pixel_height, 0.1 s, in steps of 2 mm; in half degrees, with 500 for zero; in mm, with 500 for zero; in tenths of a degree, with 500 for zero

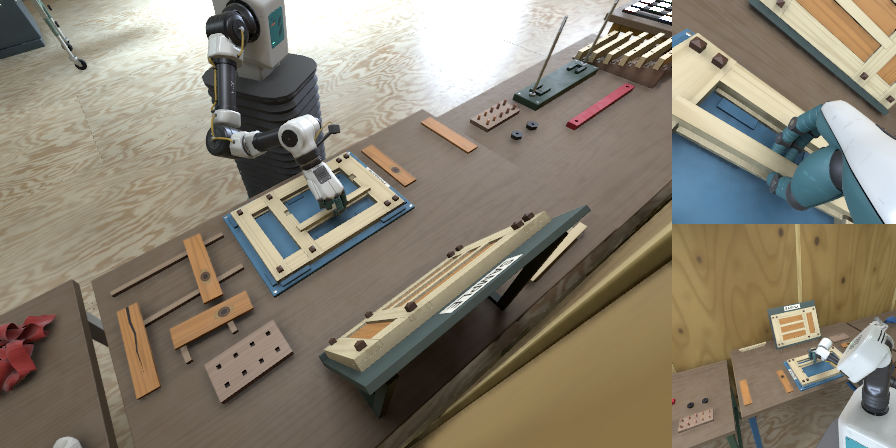R -45 699 609, 6 100 0, 59 -3 -81, 15, tips 15 32 124, 24 61 125, 6 61 124, -10 43 56, -22 42 51. Base. Camera 1560, -5 79 61, 100 6 0

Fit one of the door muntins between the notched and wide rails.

R334205431500500500485t502518494i498491497m500494497r500500500l500500500 B500500500
